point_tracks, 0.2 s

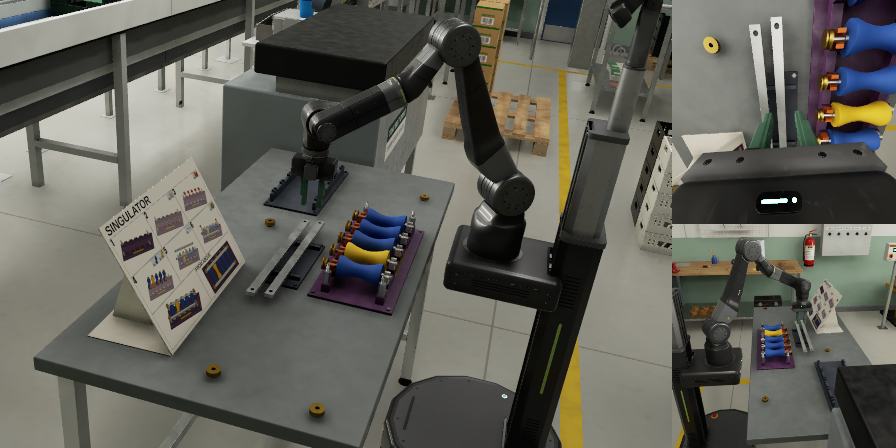R -63 -59 1825, -9 89 45, 97 18 -16, 31. Base. Camera 916, 9 -89 -44
0: (314.2, 157.1, 1.771)
1: (301.4, 198.7, 1.829)
2: (320.2, 202.0, 1.821)
base: (0.000, 0.000, 0.000)

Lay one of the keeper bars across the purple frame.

0: (310.9, 157.5, 1.766)
1: (298.3, 199.0, 1.825)
2: (316.9, 202.7, 1.815)
